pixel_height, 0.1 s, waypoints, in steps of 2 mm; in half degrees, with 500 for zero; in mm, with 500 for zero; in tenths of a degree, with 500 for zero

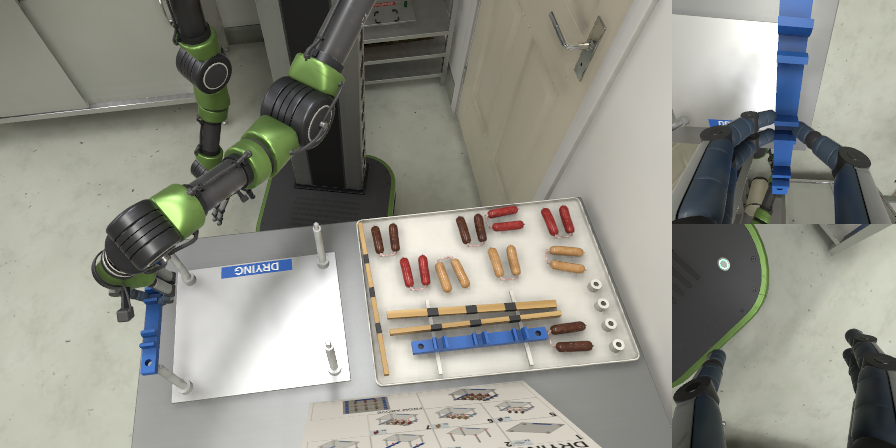R -420 1408 887, -11 99 -12, -68 -17 -71, 126, tips 0 -75 146, 12 74 147, -12 74 147. L -373 818 339, -2 100 4, -100 -1 -8, 16, tips 0 18 145, 12 -16 146, -12 -16 146. Base. Camera 1820, -5 87 50, 100 6 0

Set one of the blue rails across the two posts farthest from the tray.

R234206206500501500500t500500500i500500500m500500500 L152293500500500500486t500486494i500511496m500513496 B500500500
